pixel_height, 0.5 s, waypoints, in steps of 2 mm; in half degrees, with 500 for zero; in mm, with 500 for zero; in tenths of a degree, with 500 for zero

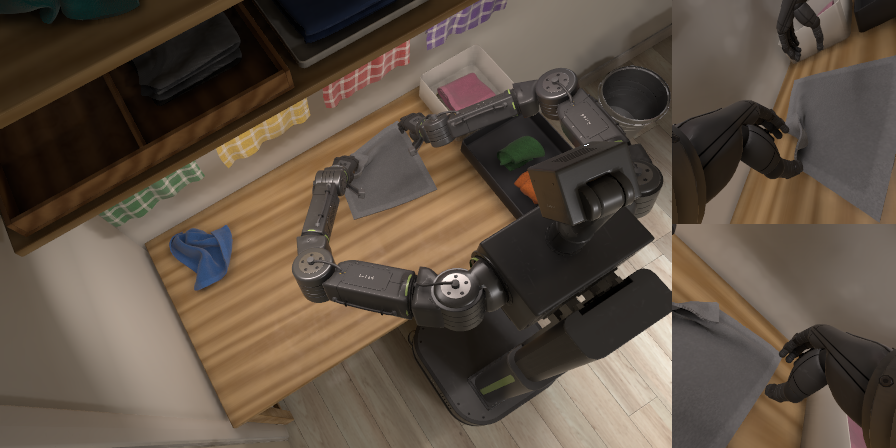R 82 1389 815, -4 100 6, -54 -7 84, 42, tips 12 13 104, 17 66 105, 4 67 106, -11 67 102, -23 69 91. L -90 1386 691, 1 100 6, -28 7 -96, 42, tips 12 -12 104, 18 -66 105, 4 -66 105, -11 -67 102, -23 -69 91. Base. Camera 2288, -9 93 36, 100 10 0

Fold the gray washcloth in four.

R426181424500516500500t500501500i500500500m500500500r500500500l500500500 L357205425500439499501t500500500i500500500m500500500l500500500
